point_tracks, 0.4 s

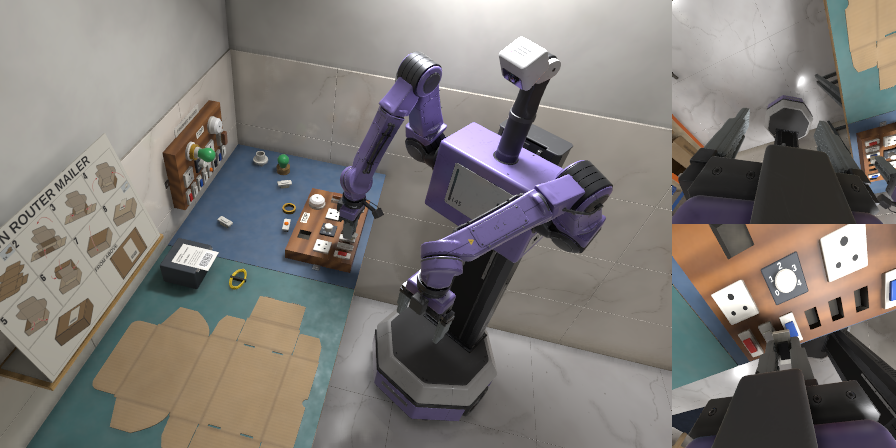R 43 24 1522, -7 72 69, 44 -60 67, 21. L 189 218 1078, -7 72 69, -69 -54 48, 94. Base. Camera 1162, 7 -72 -69
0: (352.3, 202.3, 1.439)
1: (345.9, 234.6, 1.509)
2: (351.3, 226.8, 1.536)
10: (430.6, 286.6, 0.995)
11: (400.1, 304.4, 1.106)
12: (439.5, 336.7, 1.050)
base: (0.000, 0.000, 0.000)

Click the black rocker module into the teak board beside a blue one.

0: (352.2, 202.2, 1.439)
1: (347.2, 232.6, 1.516)
2: (349.9, 228.7, 1.529)
10: (430.2, 286.3, 0.995)
11: (399.7, 304.1, 1.106)
12: (439.1, 336.4, 1.051)
base: (-0.011, 0.001, -0.119)
